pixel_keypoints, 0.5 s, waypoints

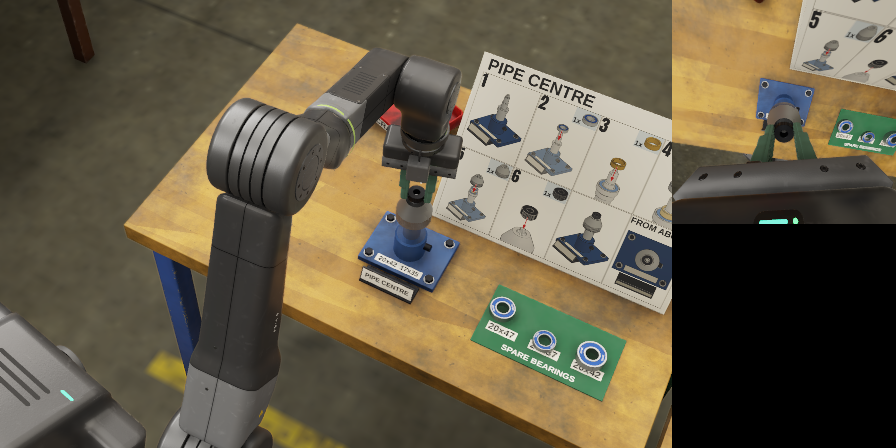R 126 -50 1403, -1 59 81, 97 18 -12, 26. Base. Camera 1266, 1 -59 -81

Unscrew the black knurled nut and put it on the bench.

R586375499576457494584445504 B500500500
